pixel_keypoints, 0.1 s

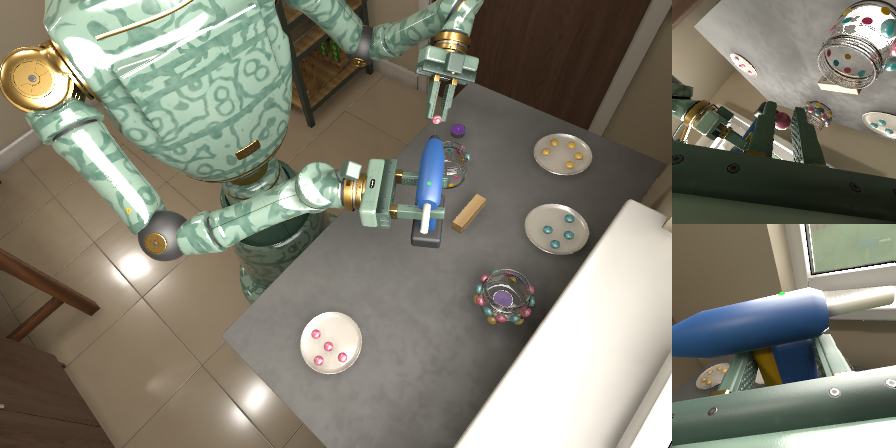R 166 -44 694, 97 9 -24, -20 85 -49, 51. L 204 -222 867, -19 97 15, 97 16 19, 18. Base. Camera 1625, -16 -51 -84

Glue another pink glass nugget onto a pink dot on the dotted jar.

R529450499602433498599483501 L607256572601343566590337560 B500500500
